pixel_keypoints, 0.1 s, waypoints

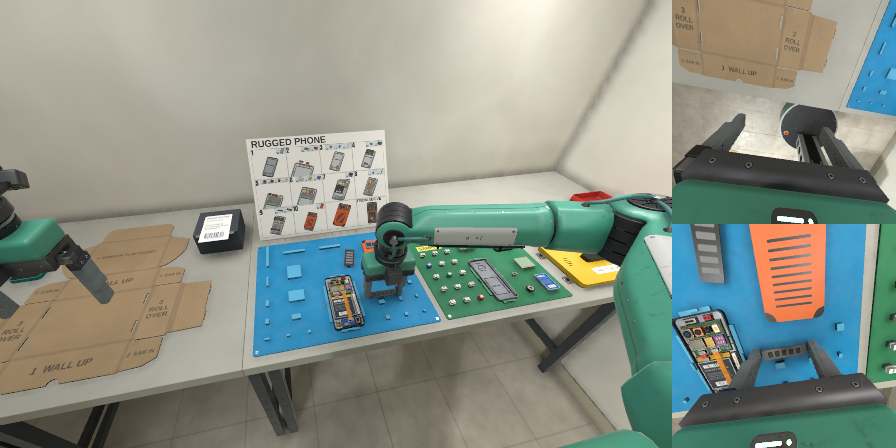R 116 164 651, 0 78 63, 98 -12 14, 69. L -390 106 369, 0 78 62, 98 -12 15, 110. Base. Camera 550, 0 -78 -62

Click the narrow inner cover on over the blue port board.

R552547498530602499561594498 L151515499272601499166624499 B501500500
